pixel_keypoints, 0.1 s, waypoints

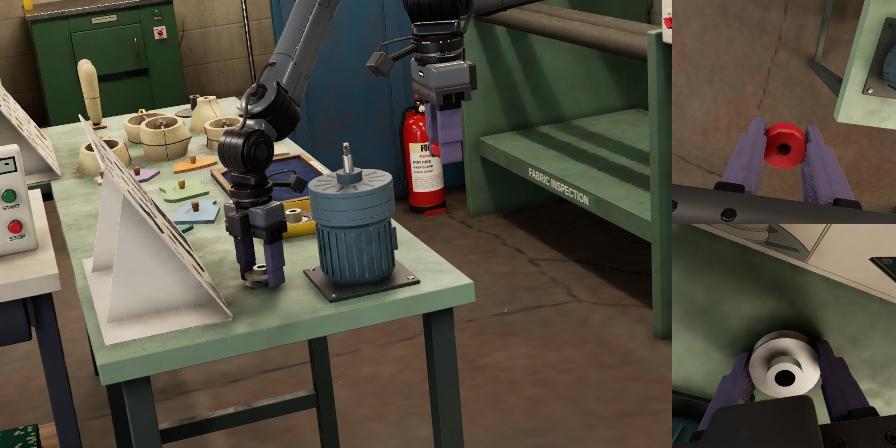R -119 82 1814, 10 95 31, -73 -14 67, 55. L 147 -99 1502, 10 94 31, -26 -28 93, 32. Base. Camera 644, -11 -94 -31

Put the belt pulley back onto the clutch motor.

R416465499439574501411564497 L601257500605386490610391510 B500500500
